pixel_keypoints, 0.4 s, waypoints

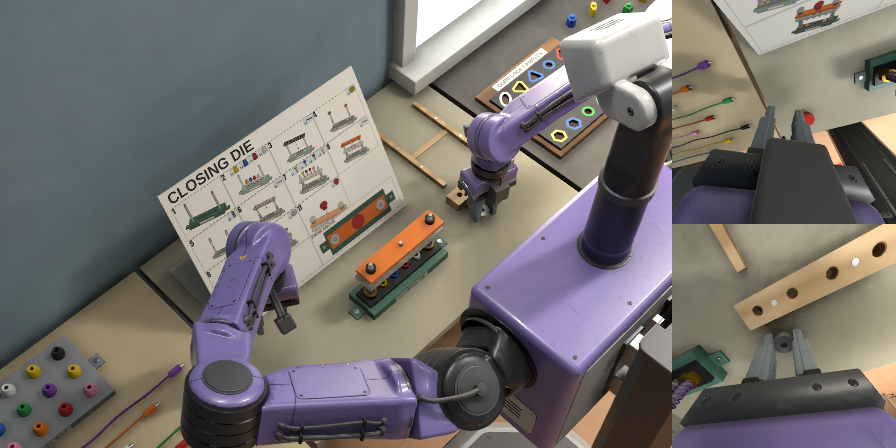R 274 -26 1828, 2 58 81, 88 -40 26, 26. L -106 157 1568, 3 58 81, 97 -21 12, 26. Base. Camera 1496, -2 -58 -81

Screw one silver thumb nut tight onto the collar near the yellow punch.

R646429452635495456643486453 L428585500 B500500500
